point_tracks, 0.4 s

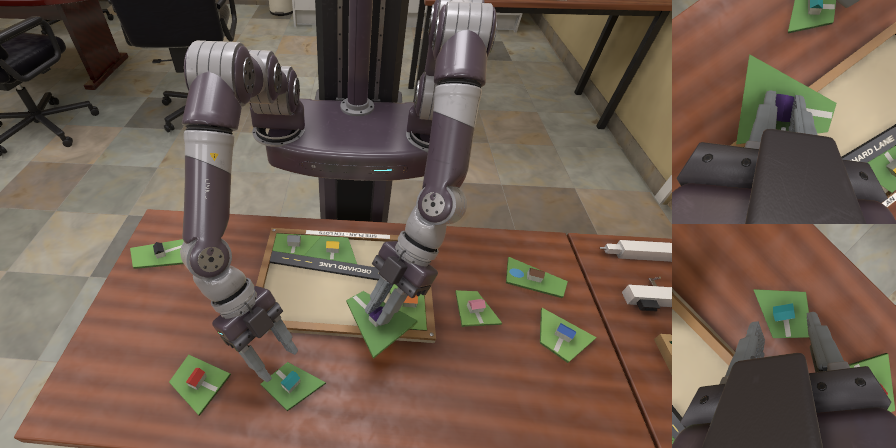R -102 231 682, 42 83 37, -65 56 -51, 52. L 77 157 713, -41 85 34, -63 -53 56, 20. Base. Camera 725, -1 -69 -73
0: (239.7, 305.4, 0.637)
1: (290.2, 343.4, 0.700)
2: (259.5, 374.1, 0.663)
10: (410.0, 256.2, 0.672)
11: (370.5, 303.9, 0.724)
12: (386.0, 318.5, 0.702)
base: (0.000, 0.000, 0.000)

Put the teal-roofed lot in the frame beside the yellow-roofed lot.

0: (240.0, 305.1, 0.639)
1: (290.3, 343.3, 0.701)
2: (259.6, 373.9, 0.664)
10: (416.4, 251.5, 0.679)
11: (375.0, 294.2, 0.737)
12: (379.8, 302.6, 0.724)
